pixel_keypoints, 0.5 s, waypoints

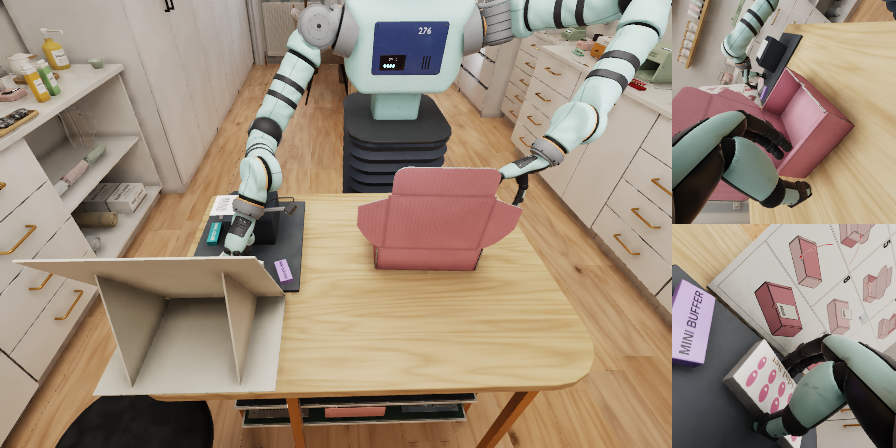R -210 90 741, -22 75 62, -31 55 -78, 53, tips 12 6 104, 17 71 105, 3 72 105. L 362 -43 752, -5 90 43, 100 1 9, 38, tips 13 -14 104, 18 -64 105, 3 -65 105. Base. Camera 565, 0 -77 -64

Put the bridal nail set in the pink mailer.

R401477467406532464391558478t502525497i500485499m500491499 L680387500t500501500i500501500m500500500 B500500500
